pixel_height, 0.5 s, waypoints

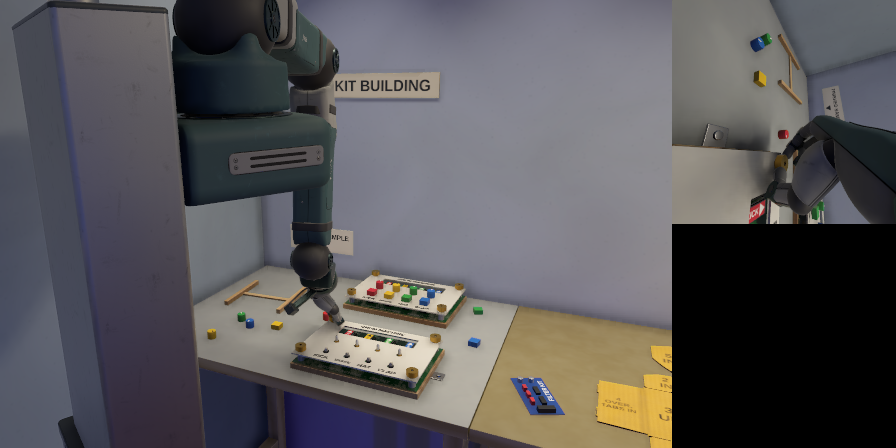R -4 514 1103, 47 86 18, -35 0 94, 7, tips 18 31 106, 18 62 107, 7 43 71. Base. Camera 550, 0 26 97, 100 1 0

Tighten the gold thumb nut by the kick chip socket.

R336318038500500500493t503522488i505477486m500500494 B500500500
